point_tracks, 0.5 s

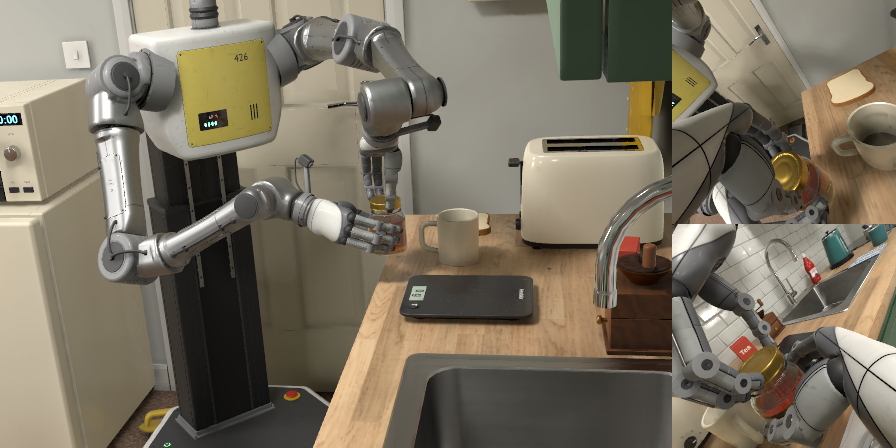R 97 6 1682, 94 19 28, 21 31 -93, 60, tips 12 12 134, 25 87 136, 7 90 135, -11 88 131. L 97 -48 1664, 7 93 35, 12 34 -93, 50, tips 13 -17 134, 26 -81 135, 7 -85 136, -12 -78 131. Camera 649, -7 -94 -32
0: (326.6, 214.0, 1.649)
1: (381.4, 219.9, 1.720)
2: (392.9, 233.3, 1.645)
3: (0.012, 0.012, 0.134)
4: (0.025, 0.087, 0.136)
5: (0.007, 0.090, 0.135)
6: (-0.011, 0.088, 0.131)
10: (383.6, 134.4, 1.622)
11: (390.6, 203.2, 1.631)
12: (384.0, 191.4, 1.696)
13: (0.013, -0.017, 0.134)
14: (0.026, -0.081, 0.135)
15: (0.007, -0.085, 0.136)
16: (-0.012, -0.078, 0.131)

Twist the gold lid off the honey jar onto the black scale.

0: (326.9, 213.8, 1.650)
1: (382.8, 221.0, 1.714)
2: (392.1, 231.9, 1.653)
3: (0.011, 0.051, 0.125)
4: (0.024, 0.067, 0.132)
5: (0.007, 0.077, 0.133)
6: (-0.010, 0.083, 0.131)
10: (383.6, 133.3, 1.628)
11: (400.3, 197.3, 1.657)
12: (372.7, 195.0, 1.680)
13: (0.015, -0.054, 0.123)
14: (0.023, -0.059, 0.130)
15: (0.006, -0.071, 0.132)
16: (-0.011, -0.073, 0.130)
